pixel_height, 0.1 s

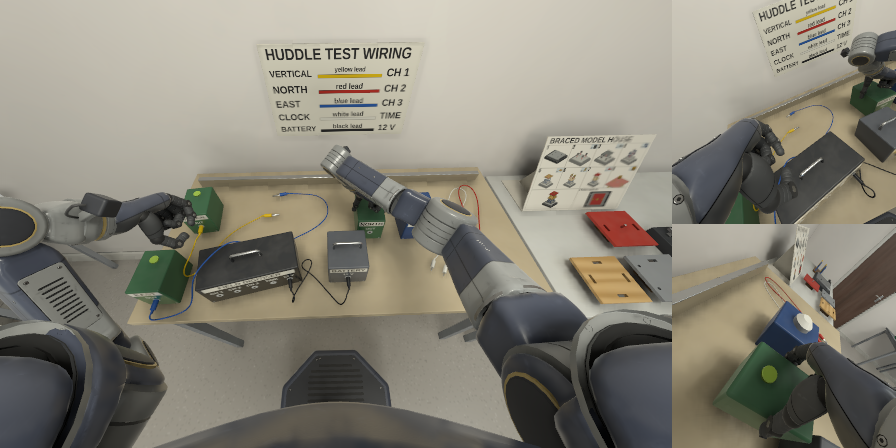R 116 589 487, 0 100 -1, 100 0 4, 86, tips 16 -6 125, 24 95 125, 7 95 126, -10 40 59, -21 39 53. L -303 392 259, 35 94 1, 2 0 -100, 9, tips 18 -30 106, 18 -64 108, 6 -43 74, -10 -40 66, -22 -39 60. Base. Camera 700, 0 81 58, 100 0 0

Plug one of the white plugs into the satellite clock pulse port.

R369204124501500500485t500537502i499481501m500479497r500501499l500501499 L190231307500500500500i500500500m500500500r500500500l500500499 B500500500
